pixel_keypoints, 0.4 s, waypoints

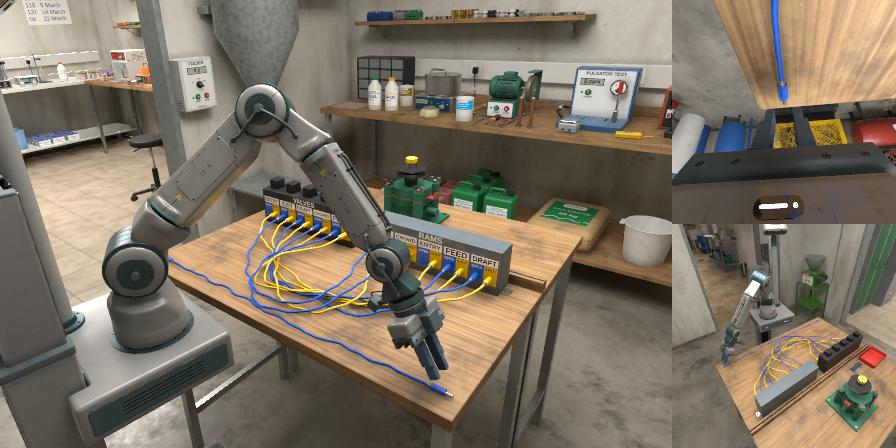R 189 269 866, 42 91 7, 63 -34 70, 22. Base. Camera 664, -4 -91 -41

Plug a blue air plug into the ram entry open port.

R572655523592748523602730522 B500500500
